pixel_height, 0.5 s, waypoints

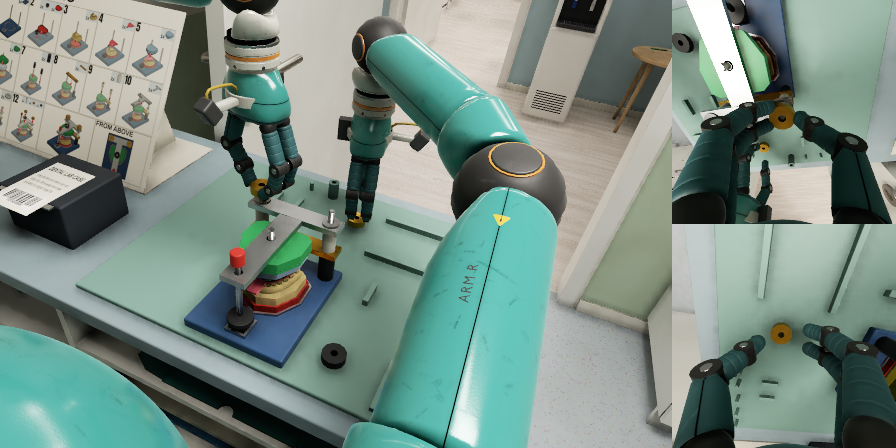R 75 410 615, 1 100 -4, -17 -4 -98, 41, tips 0 -30 146, 12 29 147, -12 28 147. L -70 326 520, 4 100 -2, -79 4 61, 19, tips 0 18 145, 12 -18 146, -12 -18 146. Base. Camera 467, 5 60 80, 100 -8 0

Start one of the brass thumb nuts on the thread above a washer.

R361201057500500500501t500500500i500501500m500500500 L260182137499556500485t500485494i500511496m500511496 B500500500
